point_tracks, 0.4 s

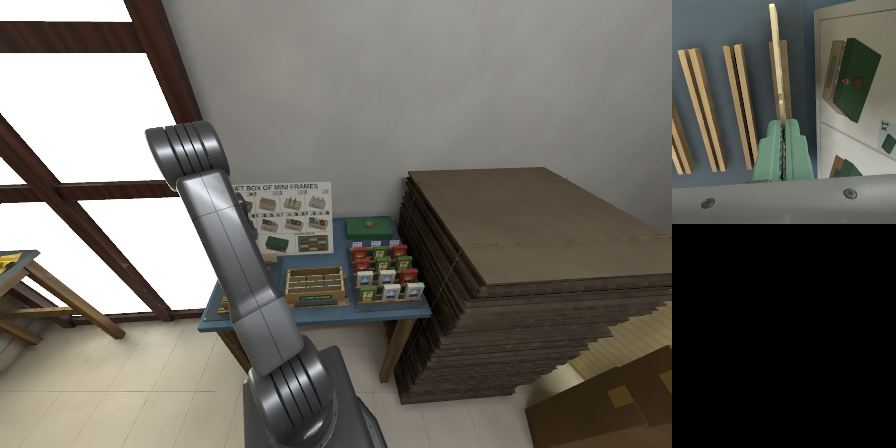R -335 113 877, 0 77 63, -7 -63 77, 2. Base. Camera 1530, 0 -77 -63
0: (241.4, 228.5, 0.801)
1: (248.9, 253.8, 0.869)
2: (250.2, 249.7, 0.886)
base: (0.000, 0.000, 0.000)

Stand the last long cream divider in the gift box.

0: (239.4, 221.8, 0.781)
1: (247.4, 248.1, 0.850)
2: (248.5, 244.3, 0.865)
